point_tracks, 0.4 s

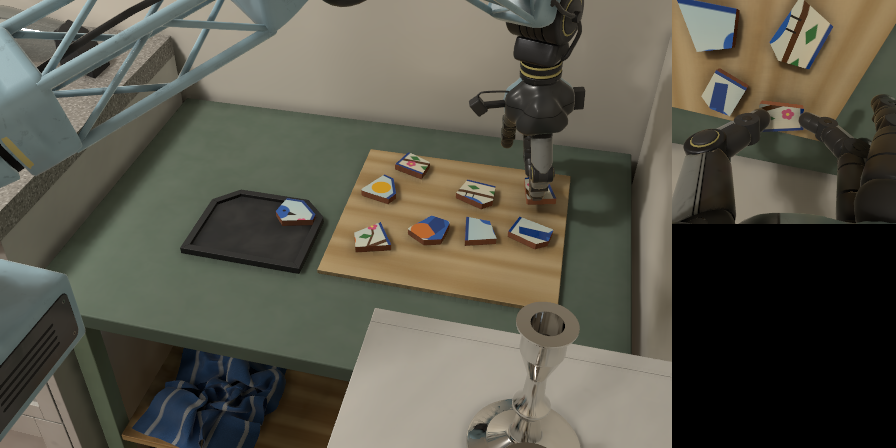R 315 -76 1254, 10 78 61, 5 -62 78, 34, tips 0 -29 176, 30 107 170, 0 29 177, -30 107 170. Camera 1587, -3 -77 -63
0: (537.5, 109.1, 1.181)
1: (536.0, 184.9, 1.233)
2: (531.1, 165.3, 1.276)
3: (0.000, -0.029, 0.176)
4: (0.030, 0.107, 0.170)
5: (0.000, 0.029, 0.177)
6: (-0.030, 0.107, 0.170)

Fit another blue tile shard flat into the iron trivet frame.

0: (471.2, 113.7, 1.164)
1: (465.0, 188.1, 1.221)
2: (475.4, 175.1, 1.248)
3: (0.000, -0.023, 0.174)
4: (0.030, 0.098, 0.175)
5: (0.000, 0.019, 0.175)
6: (-0.030, 0.098, 0.175)
